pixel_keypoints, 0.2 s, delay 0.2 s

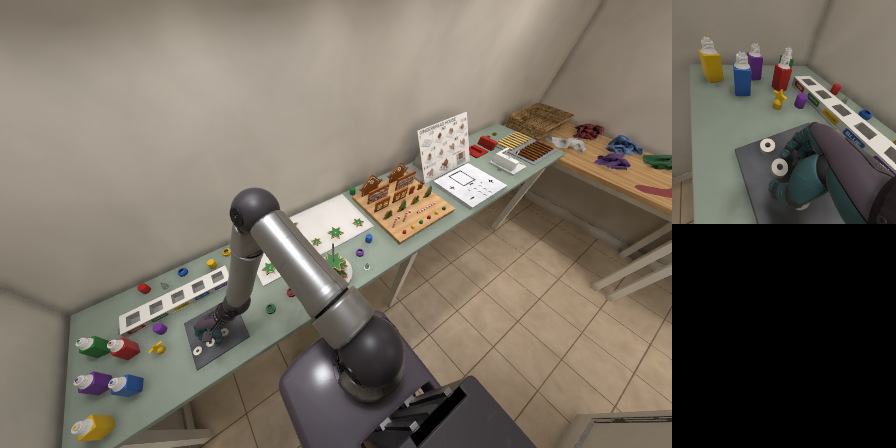R -426 398 798, -9 88 47, -97 -18 15, 22, tips 15 20 124, 15 72 126, 7 44 74, -10 40 66, -22 39 59. Base. Camera 890, 0 -65 -76

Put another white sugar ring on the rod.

R369636500378675501370672499t500503500i500498500m499500500r500500499l500500501
